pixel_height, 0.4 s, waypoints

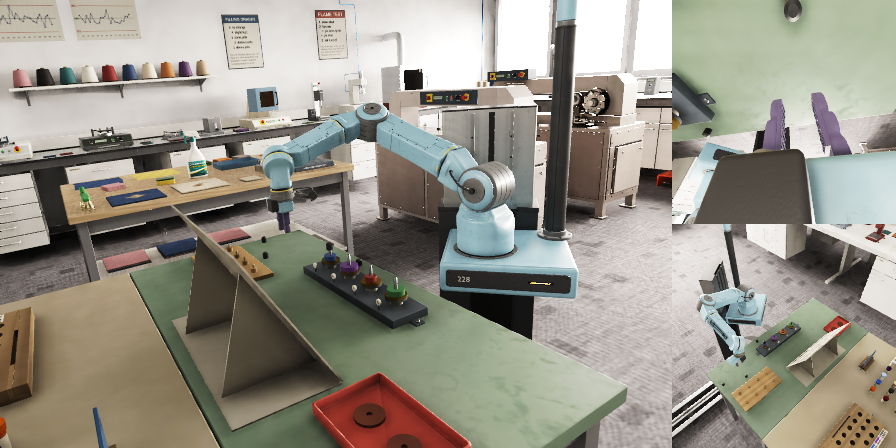R -178 399 1305, 1 100 0, -52 0 85, 28. Base. Camera 481, -2 29 96, 100 8 0

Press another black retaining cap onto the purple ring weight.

R262230041500500501500 B500500500
